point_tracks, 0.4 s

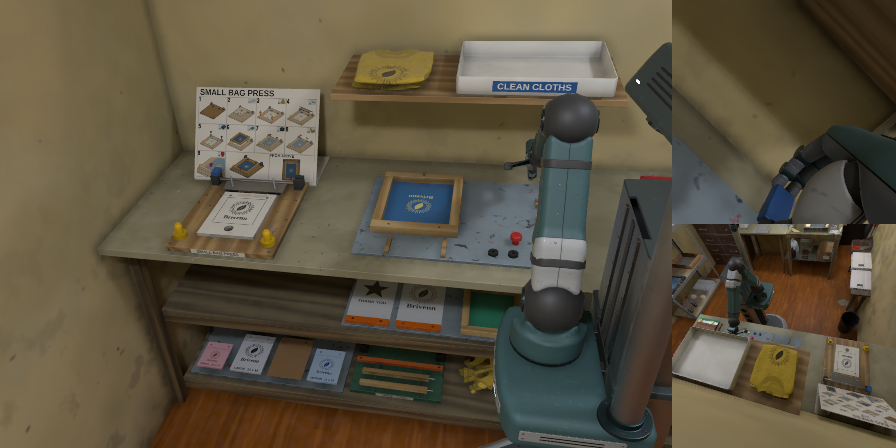R 537 -150 1679, 16 55 82, 16 -84 53, 30, tips 15 23 124, 21 69 125, 4 69 125. Base. Camera 1004, -7 -82 -57
0: (534.6, 139.7, 1.581)
1: (530.2, 175.7, 1.666)
2: (530.0, 161.3, 1.692)
3: (0.015, 0.023, 0.124)
4: (0.021, 0.069, 0.125)
5: (0.004, 0.069, 0.125)
base: (0.000, 0.000, 0.000)

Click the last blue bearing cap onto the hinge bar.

0: (534.7, 139.7, 1.581)
1: (530.3, 173.6, 1.670)
2: (530.2, 163.3, 1.689)
3: (0.017, 0.045, 0.118)
4: (0.020, 0.055, 0.121)
5: (0.004, 0.061, 0.122)
base: (0.071, 0.000, 0.000)
